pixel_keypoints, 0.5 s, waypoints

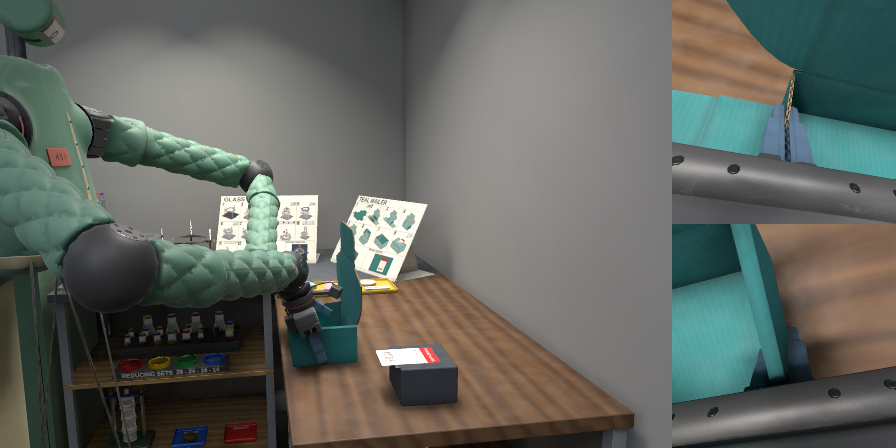R -33 294 1226, 34 92 18, 14 14 -98, 9. L -25 229 1443, 82 54 19, 13 14 -98, 2. Base. Camera 503, -2 -99 -15

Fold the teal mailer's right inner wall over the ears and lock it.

R465629498484697496485702504 L452597502490632506490630500 B500500500
